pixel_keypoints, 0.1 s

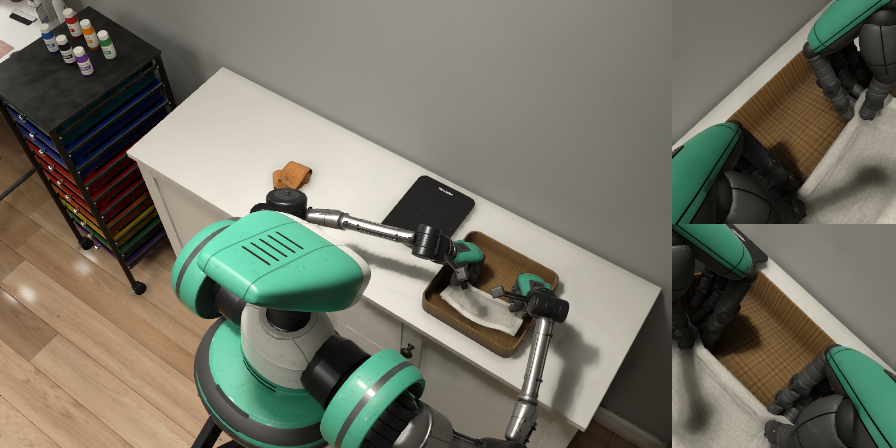R 415 186 1685, -14 53 84, 23 -80 55, 3, tips 16 35 125, 21 53 126, 3 52 126, -12 47 122, -28 49 109. L 319 136 1723, 14 69 71, -85 45 -28, 2, tips 17 -32 125, 21 -50 125, 3 -48 126, -13 -47 122, -27 -49 109. Base. Camera 2328, -5 -58 -82

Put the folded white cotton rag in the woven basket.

R694581499676621500677612498t500504498i500502500m501504499r499509501l499507501 L631533499626587500636578501t498506500i501484503m500481502r498477504l495481502 B500500500
